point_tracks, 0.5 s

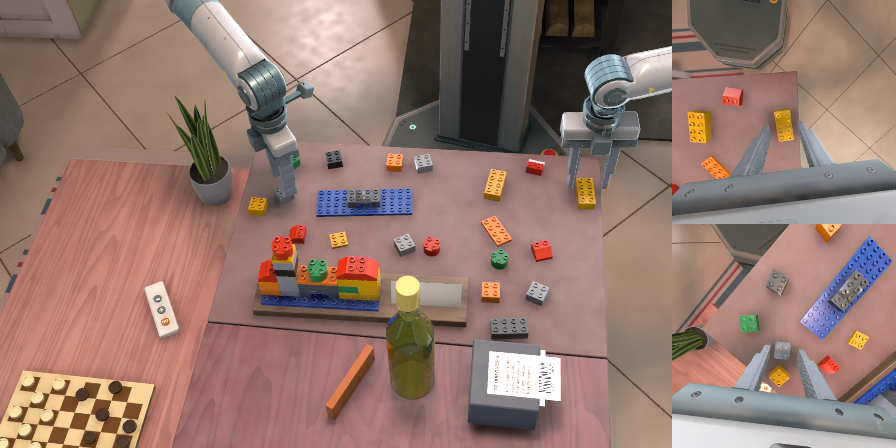R -104 -89 1675, 10 60 79, 46 68 -57, 50. L 484 -84 1605, 10 60 79, 99 0 -12, 51. Base. Camera 1323, -10 -60 -80
0: (273.3, 138.2, 1.580)
1: (275.9, 167.6, 1.695)
2: (290.5, 190.3, 1.655)
10: (596.4, 136.9, 1.510)
11: (605.9, 179.3, 1.601)
12: (568.2, 179.5, 1.610)
base: (0.000, 0.000, 0.000)

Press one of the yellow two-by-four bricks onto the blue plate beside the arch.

0: (270.6, 139.7, 1.584)
1: (272.3, 169.1, 1.699)
2: (287.7, 191.5, 1.660)
10: (596.0, 138.3, 1.513)
11: (605.5, 180.5, 1.604)
12: (567.8, 180.7, 1.613)
